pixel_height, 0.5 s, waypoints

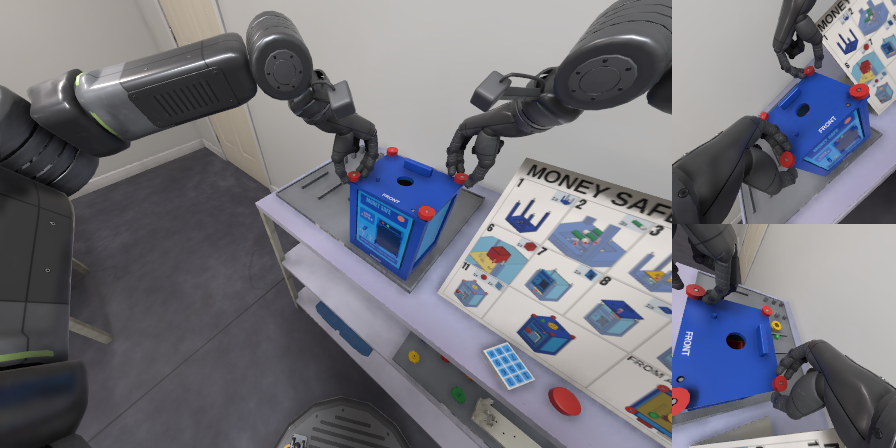R 227 248 352, 2 100 -1, -16 1 99, 26, tips 15 26 124, 24 67 125, 6 67 125, -10 40 66, -21 39 60. L 27 252 371, 1 100 -1, -82 0 -57, 26, tips 15 -26 124, 24 -67 125, 6 -67 126, -10 -39 65, -21 -39 59. Base. Head 12 38. Camera 471, -2 73 69, 100 3 0

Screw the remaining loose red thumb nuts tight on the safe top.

R463174221499447501499t499501500i500500500m500500500r500500500l500500500 L354173218499457499500t500500500i500501500m500500500r500499500l500500500 B500500500
